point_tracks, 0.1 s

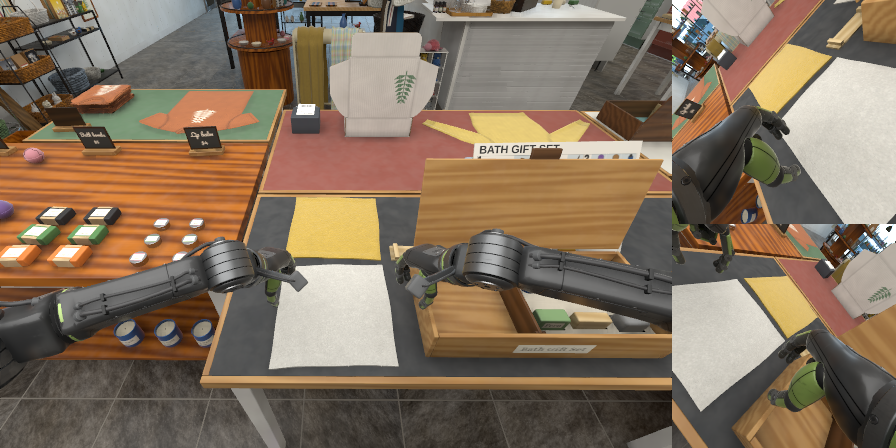R 154 130 613, 0 73 68, -39 -63 67, 50, tips 15 14 124, 24 80 126, 6 79 125, -10 40 66, -21 39 59. L -117 138 661, 1 73 69, -26 66 -70, 50, tips 15 -15 125, 24 -79 126, 7 -79 125, -10 -40 66, -21 -39 60. Base. Head 0 43. Camera 638, 0 -73 -68
0: (424.9, 247.8, 0.531)
1: (422.8, 302.9, 0.589)
2: (403.0, 275.5, 0.636)
3: (0.015, 0.014, 0.124)
4: (0.024, 0.080, 0.126)
5: (0.006, 0.079, 0.125)
6: (-0.010, 0.040, 0.066)
7: (-0.021, 0.039, 0.059)
10: (272.1, 249.8, 0.579)
11: (274.0, 301.1, 0.637)
12: (286.5, 274.7, 0.686)
13: (0.015, -0.015, 0.125)
14: (0.024, -0.079, 0.126)
15: (0.007, -0.079, 0.125)
16: (-0.010, -0.040, 0.066)
17: (-0.021, -0.039, 0.060)
base: (0.000, 0.000, 0.000)
head: (0.000, 0.750)

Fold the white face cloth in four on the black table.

0: (401.5, 249.2, 0.560)
1: (400.3, 301.7, 0.619)
2: (385.7, 274.4, 0.667)
7: (-0.021, 0.040, 0.059)
10: (272.0, 249.8, 0.579)
11: (273.8, 301.1, 0.636)
12: (286.4, 274.5, 0.686)
13: (0.015, -0.014, 0.125)
